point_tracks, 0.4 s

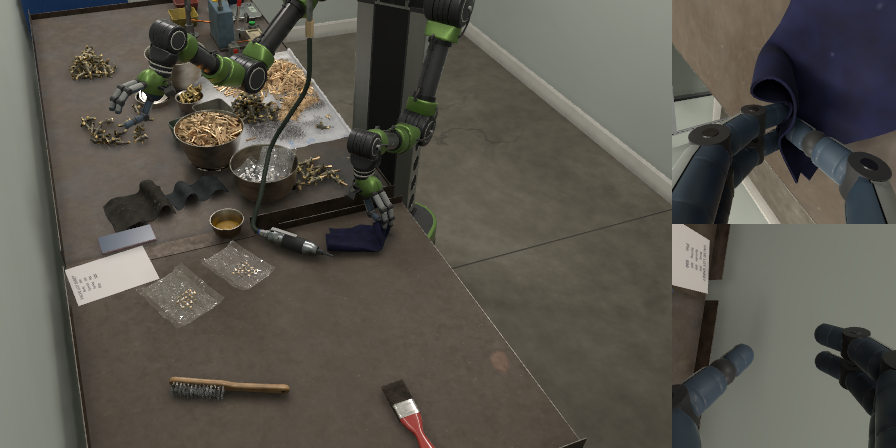R -544 -278 1771, -57 76 -32, -22 -51 -83, 45, tips 0 -32 145, 12 31 146, -12 31 146. L 138 -3 1945, 43 90 5, -47 18 86, 0, tips 0 8 145, 12 -5 148, -12 -5 148. Camera 1286, 2 -77 -64
0: (153.0, 81.9, 1.809)
1: (128.2, 122.5, 1.798)
2: (116.2, 106.1, 1.744)
3: (0.000, -0.032, 0.145)
4: (0.012, 0.031, 0.146)
5: (-0.012, 0.031, 0.146)
10: (366.0, 183.3, 1.940)
11: (382.1, 222.7, 1.954)
12: (386.0, 221.4, 1.937)
13: (0.000, 0.008, 0.145)
14: (0.012, -0.005, 0.148)
15: (-0.012, -0.005, 0.148)

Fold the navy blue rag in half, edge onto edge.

0: (153.1, 81.7, 1.809)
1: (128.4, 122.4, 1.798)
2: (116.3, 105.9, 1.744)
4: (0.012, 0.031, 0.147)
5: (-0.012, 0.031, 0.147)
10: (361.8, 187.8, 1.906)
11: (380.5, 224.7, 1.942)
12: (385.8, 223.2, 1.928)
13: (0.000, -0.012, 0.135)
14: (0.012, 0.013, 0.139)
15: (-0.012, 0.013, 0.139)
